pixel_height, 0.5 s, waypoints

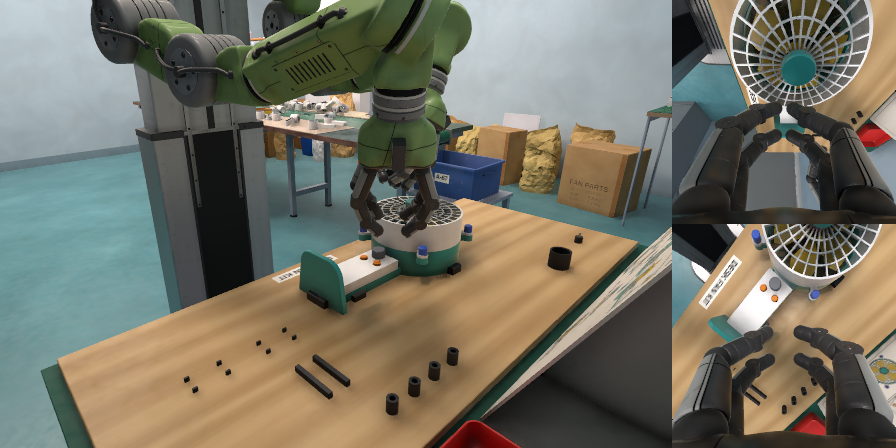R 72 204 532, 2 97 26, 100 0 -7, 22, tips 18 -19 147, 18 19 146, -18 19 146, -18 -19 146. L 96 188 677, -32 91 -28, 65 0 -76, 4, tips 18 10 146, 18 -10 147, -18 -10 146, -18 10 147. Base. Camera 351, -1 37 93, 100 2 0

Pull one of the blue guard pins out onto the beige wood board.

R390218147500500500501t500500499i500500500m500500500r500500500 L394177163500500500499t500500500i500500500m500500500r500500500 B520534513
